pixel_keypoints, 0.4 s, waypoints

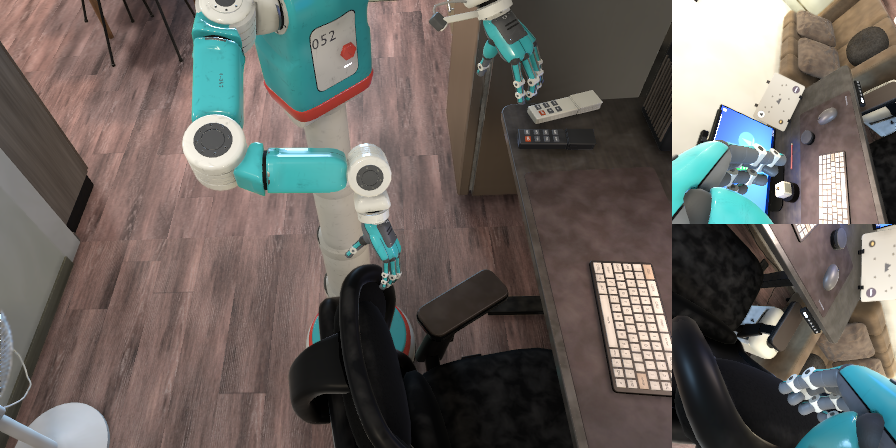R 49 64 817, -44 68 59, 82 57 -5, 57, tips 10 -3 82, 14 64 83, 3 64 83, -8 65 80, -18 65 70. L 223 -189 726, 10 59 80, -59 -61 53, 63, tips 10 7 82, 14 -69 82, 3 -69 83, -8 -70 80, -18 -68 68. Camera 1936, -10 -59 -80

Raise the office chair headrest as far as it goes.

R558507533503565530536600531t500507500i500492500m500491500r500491500l500494502 L662198541642282538677329541t500498500i500502500m500502500r500502500l500502501
